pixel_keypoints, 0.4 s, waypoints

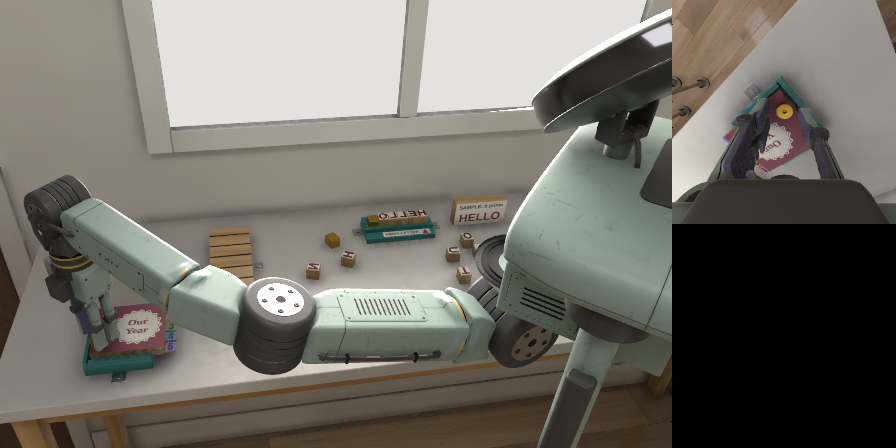R -398 173 1018, -2 81 58, -86 -31 41, 38. Base. Camera 815, 2 -81 -58

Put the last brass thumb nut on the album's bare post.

R286527513313619515285604509 B500500500
